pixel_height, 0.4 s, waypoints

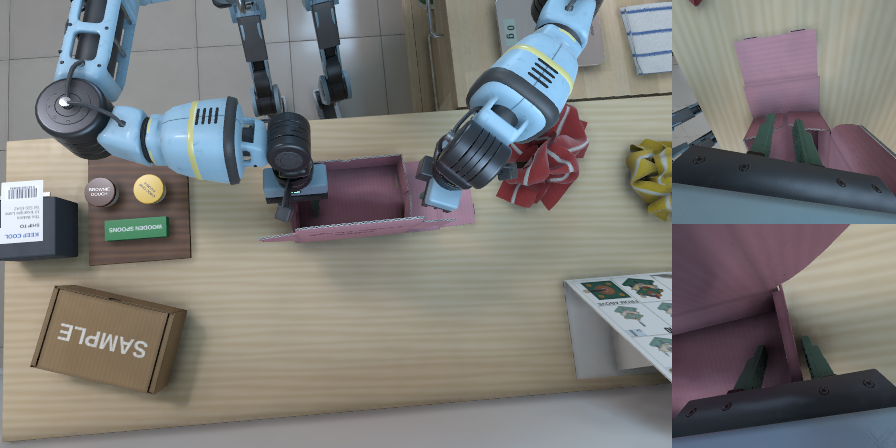R -55 839 127, 3 92 -39, -100 0 -9, 48. L 183 760 162, -6 100 0, -26 -1 -97, 26. Base. Camera 860, 2 99 12, 100 -2 0

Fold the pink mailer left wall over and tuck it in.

R302211004521500501500 L453186091498553498488 B500500500
